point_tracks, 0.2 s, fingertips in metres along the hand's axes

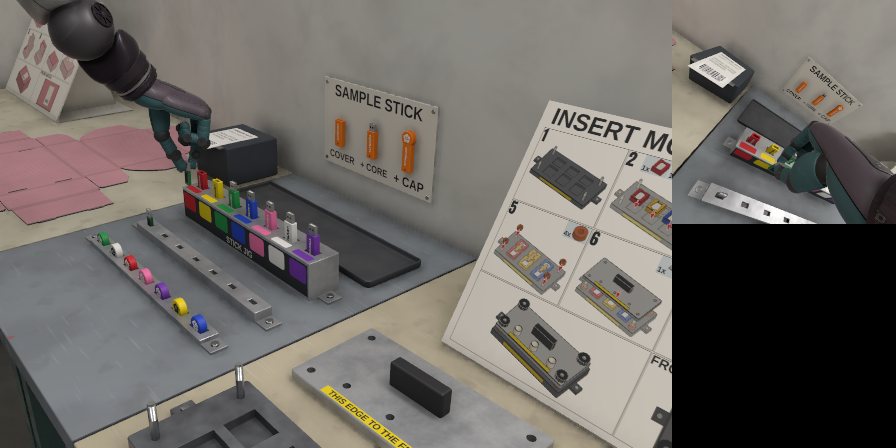R -220 -91 964, 3 89 45, 83 -27 49, 0, tips 15 40 124, 16 55 125, 7 45 65, -10 41 58, -21 40 53. Base. Camera 447, 1 -91 -42
0: (173.7, 79.9, 0.910)
1: (178.7, 162.4, 0.959)
2: (191.5, 159.3, 0.968)
3 thumb: (0.015, 0.040, 0.124)
4 index: (0.016, 0.055, 0.125)
5 middle: (0.007, 0.045, 0.065)
6 ring: (-0.010, 0.041, 0.058)
7 little: (-0.021, 0.040, 0.053)
base: (0.000, 0.000, 0.000)

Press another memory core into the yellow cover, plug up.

0: (203.0, 74.8, 0.935)
1: (206.5, 155.5, 0.984)
2: (218.7, 152.6, 0.993)
3 thumb: (0.016, 0.046, 0.122)
4 index: (0.017, 0.048, 0.123)
5 middle: (0.007, 0.045, 0.064)
6 ring: (-0.010, 0.042, 0.058)
7 little: (-0.021, 0.041, 0.053)
